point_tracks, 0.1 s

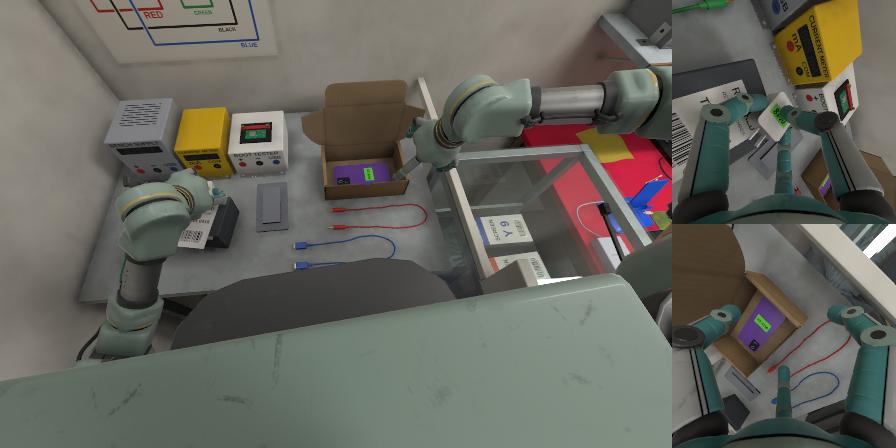R 187 -151 651, -10 8 99, 21 98 -5, 106, tips 0 -61 147, 53 31 146, -53 30 147. L -304 -82 635, -16 -28 95, -16 -94 -31, 25, tips 0 4 145, 26 -15 146, -24 -14 146. Base. Head -10 62. Camera 649, 0 -46 -89
0: (439.6, 138.9, 0.532)
1: (409.3, 132.3, 0.654)
2: (421.6, 184.4, 0.647)
3: (0.000, -0.061, 0.147)
4: (0.053, 0.031, 0.146)
5: (-0.053, 0.030, 0.147)
10: (182.4, 197.4, 0.521)
11: (198.3, 177.3, 0.628)
12: (204.4, 196.5, 0.641)
13: (0.000, 0.004, 0.145)
14: (0.026, -0.015, 0.146)
15: (-0.024, -0.014, 0.146)
base: (0.000, 0.000, 0.000)
head: (-0.168, 1.089)

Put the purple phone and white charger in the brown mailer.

0: (459.6, 144.2, 0.520)
1: (422.3, 129.4, 0.633)
2: (435.1, 181.4, 0.645)
3: (0.000, -0.059, 0.147)
4: (0.050, 0.029, 0.147)
5: (-0.051, 0.029, 0.147)
10: (221.7, 187.7, 0.530)
11: (234.3, 172.5, 0.640)
12: (237.1, 185.1, 0.649)
13: (0.000, 0.002, 0.144)
14: (0.003, -0.010, 0.137)
15: (-0.002, -0.009, 0.137)
